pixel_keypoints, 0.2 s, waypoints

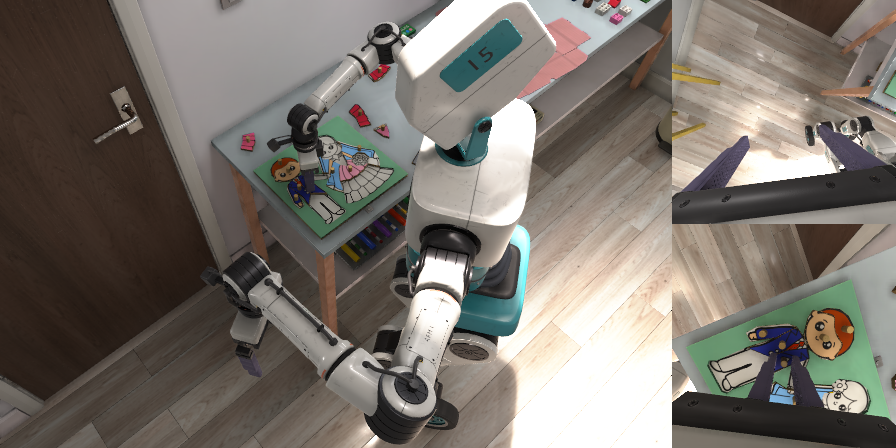R -76 -119 1600, 2 54 84, -19 -82 54, 27. L -134 223 1096, 2 54 84, 28 -81 52, 128. Base. Camera 1304, -2 -54 -84

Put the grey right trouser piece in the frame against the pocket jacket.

R470393496474443496471424496 L423630500
